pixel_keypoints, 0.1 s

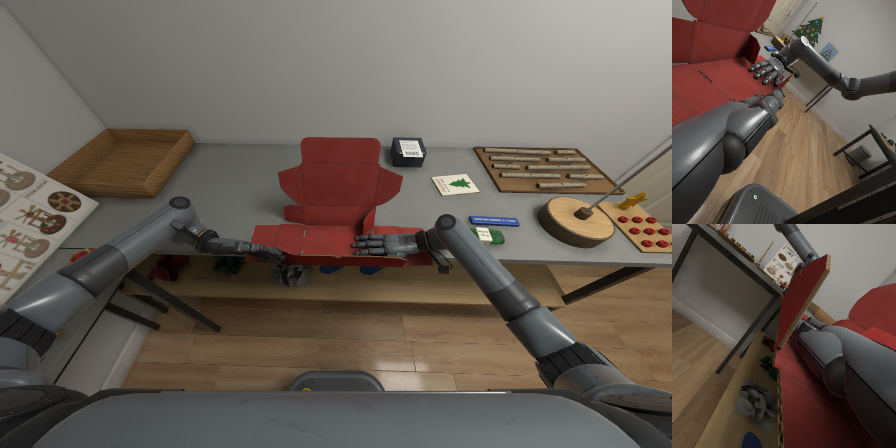R 141 118 725, -41 54 73, -91 -31 -28, 28, tips 58 103 74, 33 143 96, 6 153 101, -22 144 97. L -230 133 568, 45 83 -34, -86 30 -40, 28, tips 57 -103 74, 33 -143 97, 6 -152 102, -21 -141 101. Base. Head 0 52. Camera 1370, 0 -62 -78

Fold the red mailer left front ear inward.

R562530513546560508538556516t500500500i499493507m500487512r501493507 L407502538411561532427553528t500500500i500500500m500500500r500497496 B500500500 E500499
